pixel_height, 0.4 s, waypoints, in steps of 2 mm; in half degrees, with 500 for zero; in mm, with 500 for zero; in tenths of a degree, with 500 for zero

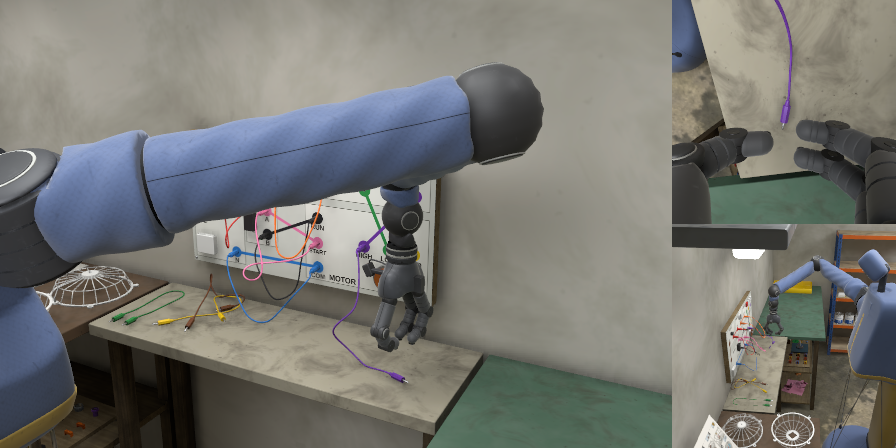R 122 621 1209, 0 100 0, 64 0 77, 20, tips 0 -22 159, 15 21 160, -15 21 160. Base. Camera 1526, 0 29 96, 100 1 0

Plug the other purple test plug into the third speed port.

R390377410501500499501t500499500i500500500m500500500 B500500500
